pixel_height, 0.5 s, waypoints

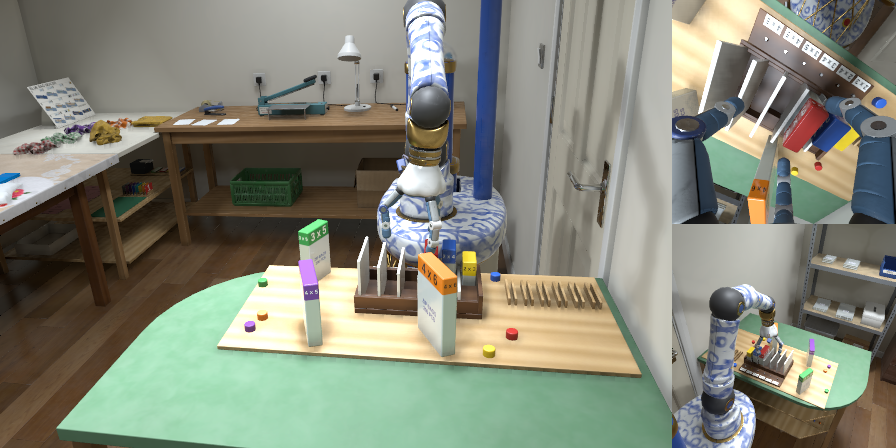R 134 450 1018, -10 100 1, 98 9 -19, 101, tips 0 -57 147, 51 30 147, -52 29 147. Base. Camera 596, -2 38 92, 100 5 0

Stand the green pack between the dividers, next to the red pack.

R378212184499517497463t500513499i481488500m519489500 B500500500
